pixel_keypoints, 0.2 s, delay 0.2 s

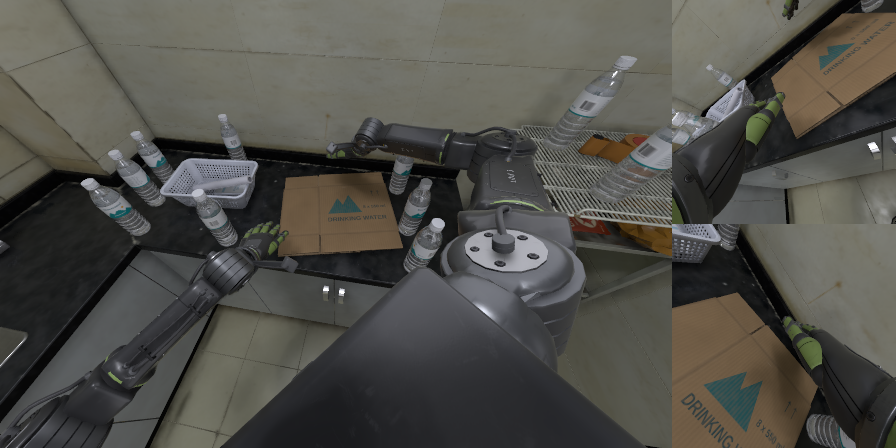R 35 -181 791, 0 62 78, -38 -72 58, 29, tips 56 104 75, 27 141 100, 5 153 102, -18 145 97, -40 123 85. L -176 98 617, 1 53 85, 4 85 -53, 28, tips 56 -104 75, 26 -140 101, 4 -153 102, -18 -145 97, -40 -123 86. Base. Head -40 52. Camera 1429, 0 -62 -79

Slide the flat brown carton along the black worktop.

R522394620523440606516426609t500500500i500503496m500500500r500499501l500501500 L458516635463554620466531614t500500500i500497496m500500500r500500501l500499499 E500500
